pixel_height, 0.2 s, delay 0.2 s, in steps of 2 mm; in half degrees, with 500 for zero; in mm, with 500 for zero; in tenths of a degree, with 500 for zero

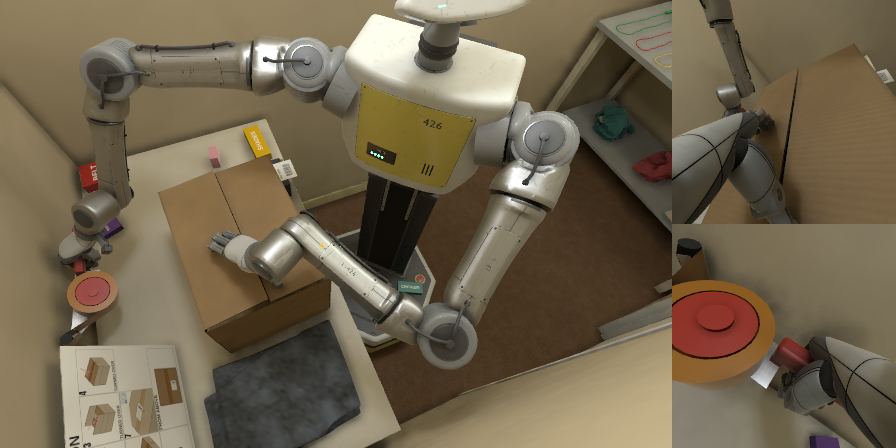R -648 993 418, 0 100 1, -92 1 -39, 0, tips 23 64 115, 22 44 75, 7 41 70, -10 39 66. L -180 845 366, -1 100 1, 84 1 -55, 104, tips 6 39 115, 24 -143 112, 7 -143 113, -11 -143 108. Base. Camera 1886, 2 87 49, 100 -2 0

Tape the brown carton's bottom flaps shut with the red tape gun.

R079241494499501498501t501504497i500505485m499509496r499506488 L251263519500500499500t500498502i500500500m500502501r500500500 B500500500
